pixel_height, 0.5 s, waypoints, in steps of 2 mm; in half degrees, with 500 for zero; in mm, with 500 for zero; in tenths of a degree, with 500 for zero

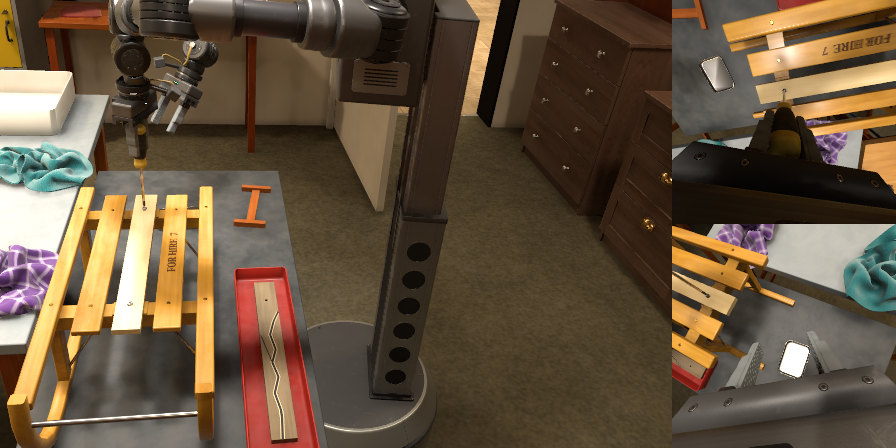R -382 717 1543, -40 82 -41, -72 0 70, 62. L -378 661 1290, 0 100 0, -24 0 -97, 29. Base. Camera 1744, 5 54 84, 100 -8 0

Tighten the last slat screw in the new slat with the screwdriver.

R163123513 L138150537500558500471 B500500500
